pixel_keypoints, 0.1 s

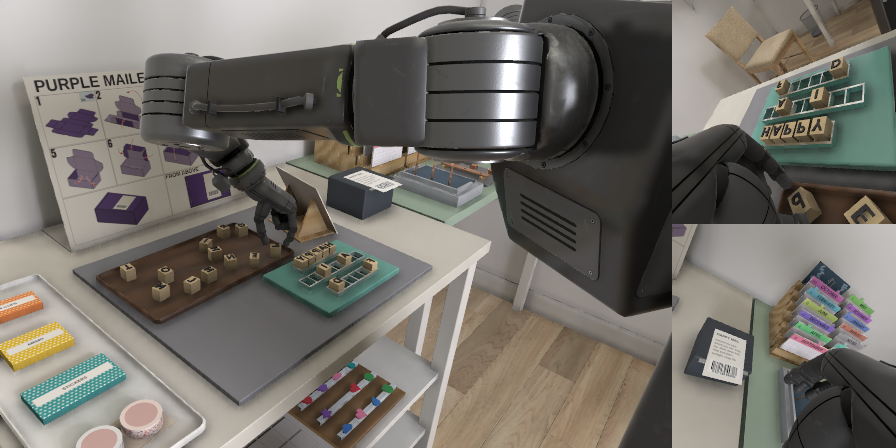R 231 -196 975, -9 90 43, -37 -43 82, 81, tips 13 -10 103, 18 89 104, 3 90 105, -11 90 102, -24 88 86. L -109 29 907, -9 90 43, -99 -4 -11, 14, tips 12 -21 104, 13 -58 105, 5 -37 62, -8 -33 56, -18 -33 50. Base. Camera 1275, 9 -90 -43

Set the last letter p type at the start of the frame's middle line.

R629254500 L442440507428530506450532507t500500500i500501500m500500500r500500499l500500500 B500500500
